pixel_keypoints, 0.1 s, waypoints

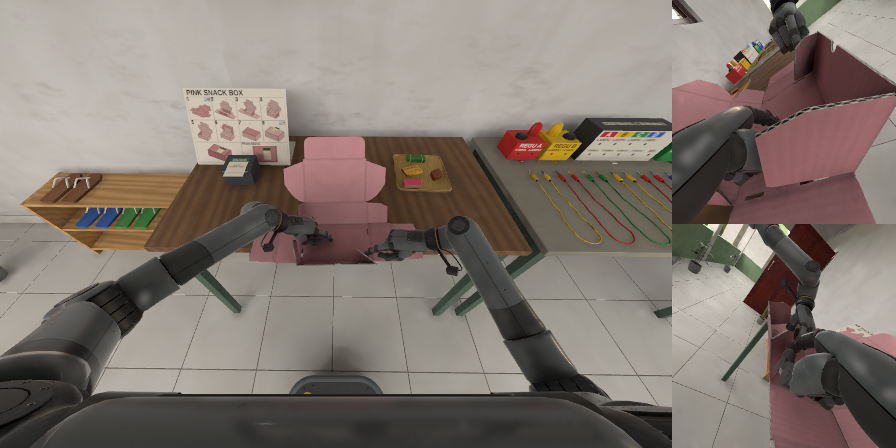R 156 100 706, -37 51 78, -91 -39 -17, 0, tips 35 77 95, 29 109 121, 6 40 65, -13 37 59. L -82 64 777, 17 58 80, -94 34 -5, 0, tips 35 -77 95, 30 -111 120, 6 -40 65, -13 -38 59. Base. Head 0 52. Camera 1426, 0 -62 -78

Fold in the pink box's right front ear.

R565529513545558509539554508t500500500i500503499m500500501r500500500 L468501519472533515478530517t500500500i499512505m500500500r500500500 B500500500
